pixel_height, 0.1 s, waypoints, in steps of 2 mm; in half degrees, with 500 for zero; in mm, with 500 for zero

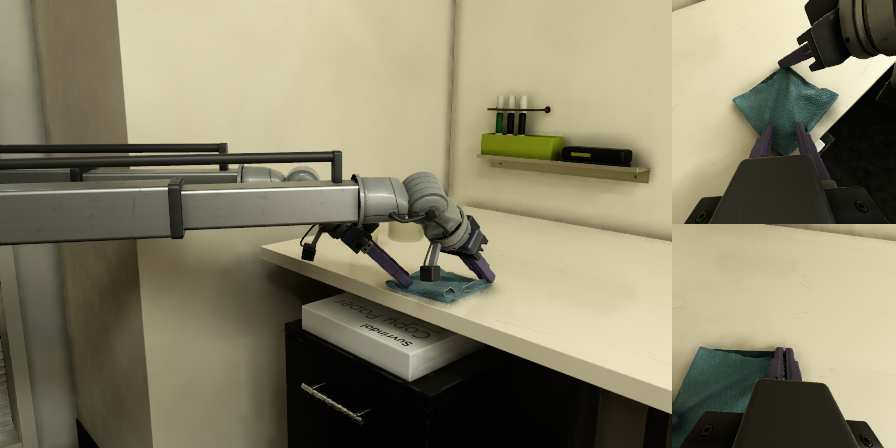R 259 306 955, 55 67 51, 68 0 -73, 2. L 117 310 962, 73 68 3, 4 0 -100, 32. Camera 1068, 0 22 98, 100 0 0

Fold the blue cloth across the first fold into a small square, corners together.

R485274381500500500511 L402276378501500500501
